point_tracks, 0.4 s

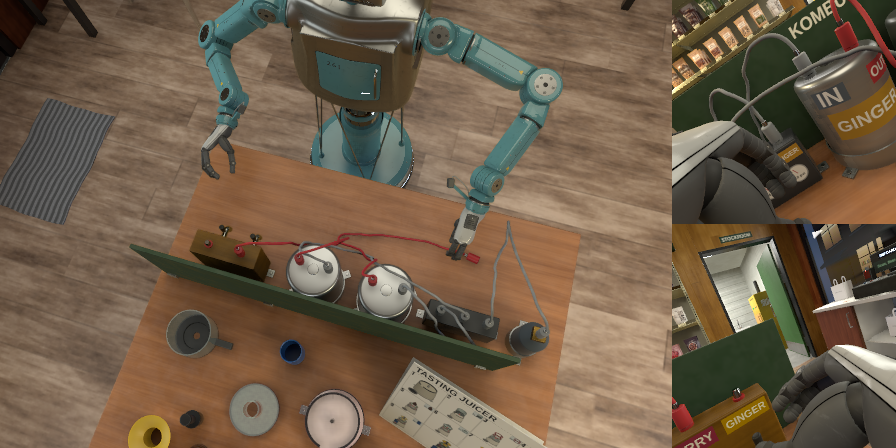R -328 -153 1568, 34 94 8, -91 35 -23, 31, tips 15 24 124, 21 70 125, 4 70 126. L 332 65 1536, -18 51 84, 21 -81 54, 31, tips 15 -24 124, 22 -69 125, 4 -70 125. Base. Camera 2409, -5 -32 -94
0: (208.2, 132.0, 1.558)
1: (231.4, 167.9, 1.574)
2: (214.8, 173.7, 1.562)
3: (0.015, 0.024, 0.124)
4: (0.021, 0.070, 0.125)
5: (0.004, 0.070, 0.126)
10: (466.9, 224.3, 1.435)
11: (451.5, 238.2, 1.549)
12: (449.8, 253.0, 1.522)
13: (0.015, -0.024, 0.124)
14: (0.022, -0.069, 0.125)
15: (0.004, -0.070, 0.125)
base: (0.000, 0.000, 0.000)

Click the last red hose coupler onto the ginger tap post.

0: (208.2, 132.0, 1.558)
1: (231.4, 168.0, 1.574)
2: (214.8, 173.7, 1.562)
3: (0.016, 0.024, 0.124)
4: (0.021, 0.071, 0.125)
5: (0.004, 0.071, 0.125)
10: (470.9, 230.6, 1.456)
11: (466.2, 241.1, 1.573)
12: (461.1, 255.8, 1.553)
14: (0.021, -0.070, 0.125)
